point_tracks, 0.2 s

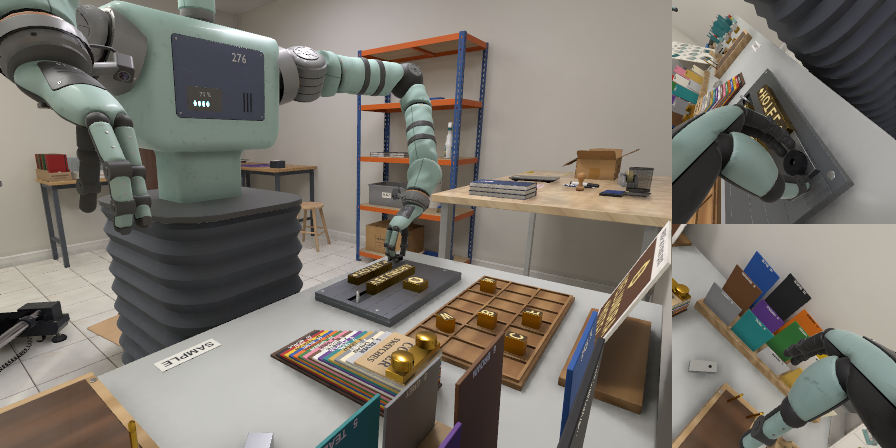R -181 -13 303, 1 98 22, 76 14 -63, 81, tips 13 -10 103, 18 89 104, 3 90 105. L 144 69 883, 1 97 22, 62 -18 76, 31, tips 13 -17 105, 20 -61 106, 6 -61 105. Base. Camera 303, 0 -98 -22
0: (85.1, 44.5, 0.276)
1: (86.1, 200.5, 0.335)
2: (135.0, 214.6, 0.271)
3: (0.013, -0.010, 0.103)
4: (0.018, 0.089, 0.104)
5: (0.003, 0.090, 0.105)
10: (398.6, 201.9, 0.857)
11: (402.4, 250.2, 0.903)
12: (391.5, 255.6, 0.864)
13: (0.013, -0.017, 0.105)
14: (0.020, -0.061, 0.106)
15: (0.006, -0.061, 0.105)
base: (0.000, 0.000, 0.000)

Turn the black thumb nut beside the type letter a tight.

0: (84.9, 44.5, 0.276)
1: (86.1, 200.7, 0.334)
2: (134.9, 214.7, 0.271)
10: (398.4, 202.1, 0.857)
11: (397.4, 249.9, 0.907)
12: (396.6, 256.4, 0.858)
13: (0.013, -0.018, 0.105)
14: (0.020, -0.062, 0.106)
